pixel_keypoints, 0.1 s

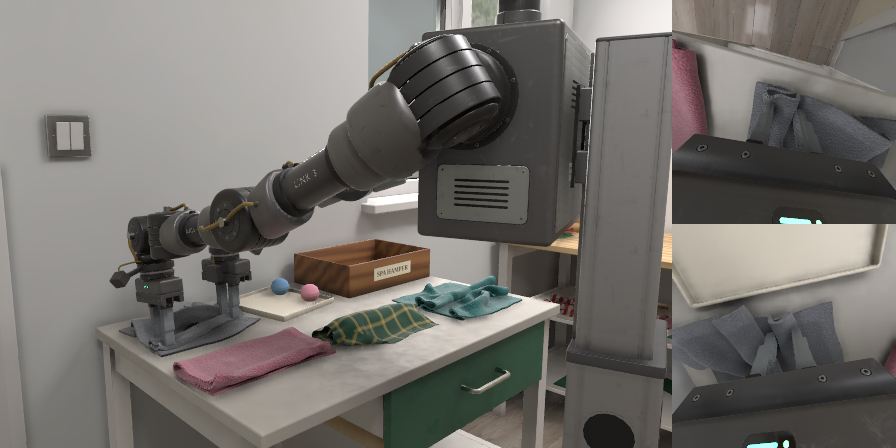R -242 199 1275, 5 99 11, 82 2 -57, 22. L -338 225 1109, 10 99 6, -68 3 73, 28. Base. Camera 410, 0 -99 -15

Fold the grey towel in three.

R389553500386630500398633503 L322581501323667500332671504 B500500500
